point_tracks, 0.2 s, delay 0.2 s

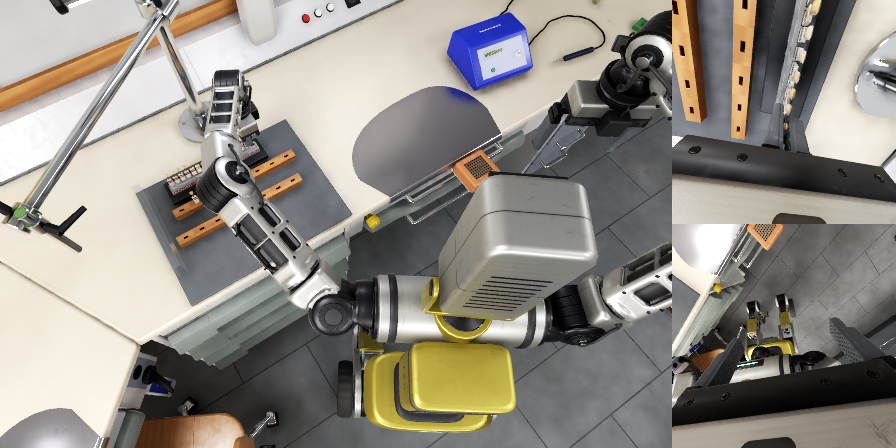R 399 -137 723, 0 40 92, 100 3 -1, 110. L -234 -221 1139, 0 41 91, -52 -78 34, 4. Base. Camera 1033, 0 -40 -92
0: (617.0, 92.3, 0.613)
1: (534.9, 140.0, 0.724)
2: (613.4, 142.2, 0.722)
10: (236.6, 109.7, 1.030)
11: (244.0, 135.9, 1.143)
12: (248.1, 142.3, 1.135)
base: (0.000, 0.000, 0.000)

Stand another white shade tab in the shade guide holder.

10: (237.6, 112.6, 1.040)
11: (245.1, 138.8, 1.153)
12: (248.6, 144.1, 1.146)
